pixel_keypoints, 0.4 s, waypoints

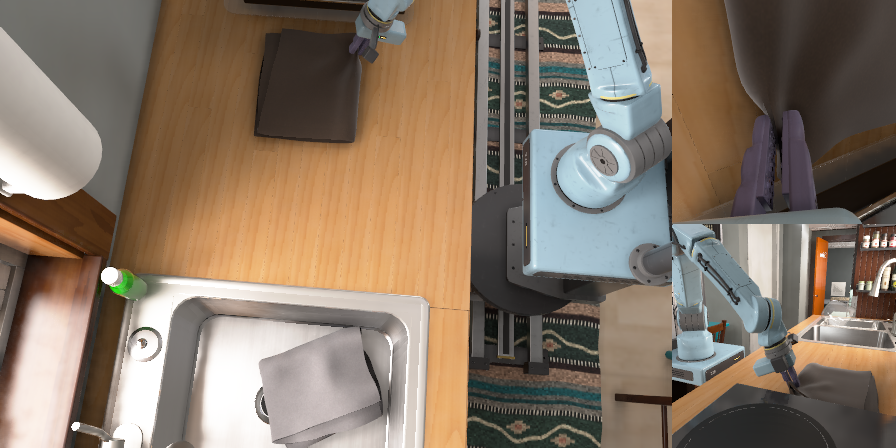R 43 -384 1252, -40 38 83, -91 -7 -41, 6. Base. Camera 2057, 0 -27 -96

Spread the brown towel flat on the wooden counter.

R544181501523238500514236503 B500500500
